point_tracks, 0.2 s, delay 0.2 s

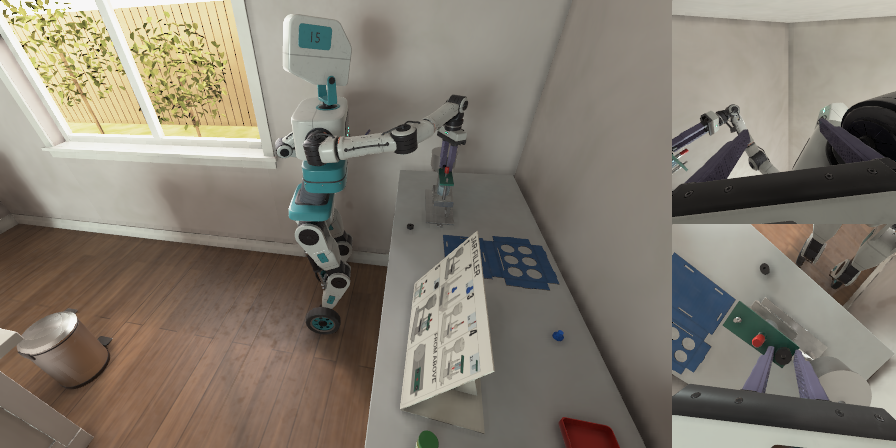R 470 -245 1297, 5 80 60, -29 -56 77, 37. L 100 -486 1467, 35 -34 -87, -80 -60 -9, 128. Base. Camera 823, -6 -80 -60
0: (449.7, 138.6, 1.225)
1: (448.8, 168.5, 1.275)
2: (441.1, 162.9, 1.319)
10: (346.1, 137.0, 1.572)
11: (343.4, 112.9, 1.461)
12: (367.6, 132.1, 1.474)
base: (0.000, 0.000, 0.000)

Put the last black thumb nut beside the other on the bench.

0: (449.7, 138.6, 1.224)
1: (443.3, 168.5, 1.277)
2: (446.5, 162.9, 1.316)
